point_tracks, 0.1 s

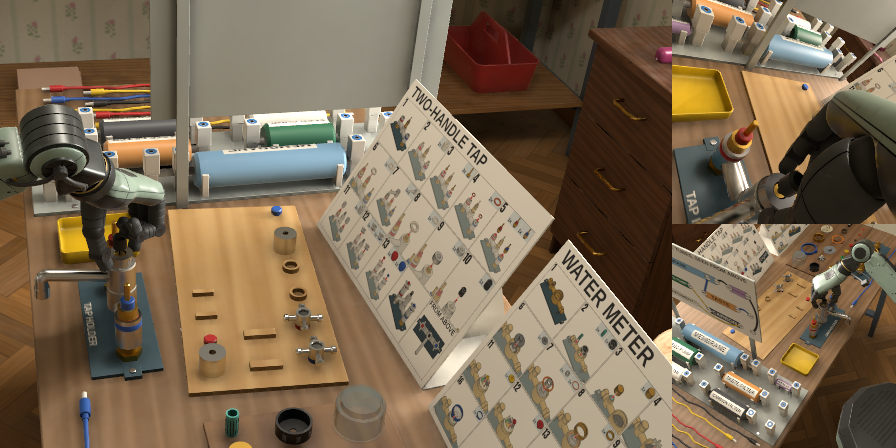R -298 36 1351, -9 83 55, 51 -44 74, 23, tips 19 27 148, 20 85 150, 8 53 89, -14 48 80. Base. Camera 929, 9 -83 -55
0: (116.3, 174.7, 1.285)
1: (108.8, 256.3, 1.335)
2: (129.8, 242.2, 1.367)
3: (0.019, 0.027, 0.148)
4: (0.020, 0.085, 0.150)
5: (0.008, 0.053, 0.089)
6: (-0.014, 0.048, 0.080)
base: (0.000, 0.000, 0.000)

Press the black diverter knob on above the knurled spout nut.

0: (115.5, 174.8, 1.285)
1: (109.5, 255.5, 1.337)
2: (127.7, 243.2, 1.365)
3: (0.019, 0.032, 0.148)
4: (0.020, 0.081, 0.150)
5: (0.008, 0.053, 0.090)
